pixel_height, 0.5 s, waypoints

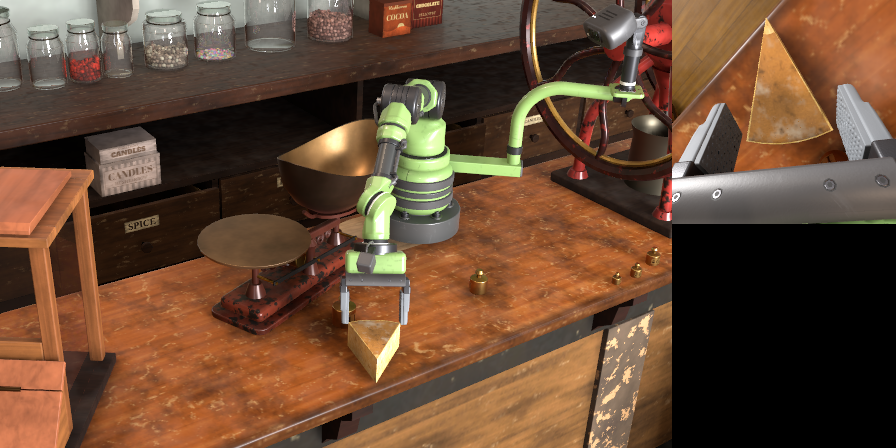R 77 814 1283, 0 91 -41, -100 0 0, 82. Camera 890, 1 45 89, 100 -2 0

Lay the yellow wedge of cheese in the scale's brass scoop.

R374345034500500500491
